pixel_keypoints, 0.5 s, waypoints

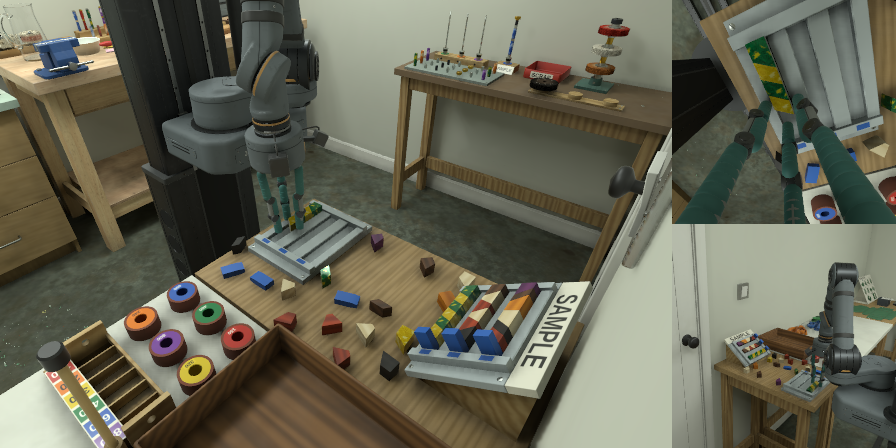R -97 -7 842, 6 79 61, 94 16 -29, 34. Base. Camera 531, -1 -80 -59

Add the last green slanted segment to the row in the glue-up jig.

R448408450443488450470491458 B500500500
